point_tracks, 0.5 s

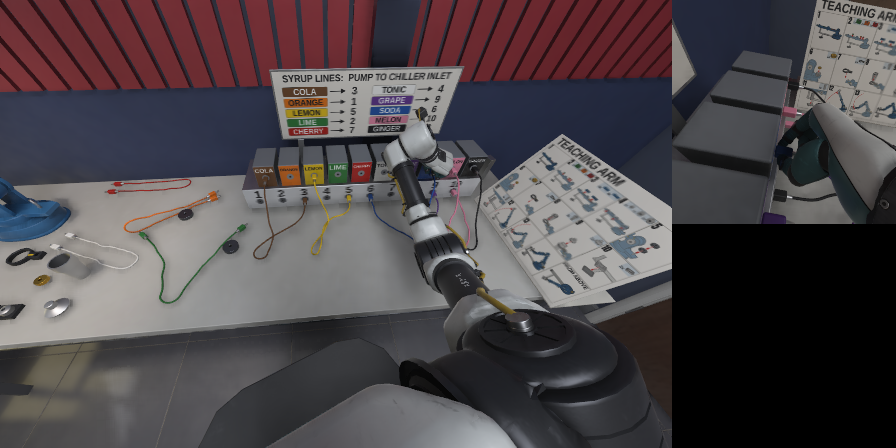R 323 -186 767, 3 21 98, 100 6 -4, 0, tips 9 39 121, 15 61 126, 7 45 62, -10 43 56, -22 42 50. Base. Head -25 48. Camera 600, 1 -65 -76
0: (445.0, 150.4, 0.650)
1: (426.3, 168.7, 0.768)
2: (432.2, 169.0, 0.767)
3: (0.009, 0.039, 0.121)
4: (0.015, 0.061, 0.126)
5: (0.007, 0.045, 0.062)
6: (-0.010, 0.043, 0.056)
7: (-0.022, 0.042, 0.050)
base: (0.000, 0.000, 0.000)
head: (-0.436, 0.838)

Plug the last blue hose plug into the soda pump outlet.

0: (443.1, 149.9, 0.656)
1: (424.0, 167.8, 0.773)
2: (429.9, 168.1, 0.773)
3: (0.016, 0.060, 0.111)
4: (0.021, 0.031, 0.111)
6: (-0.011, 0.044, 0.056)
7: (-0.021, 0.042, 0.050)
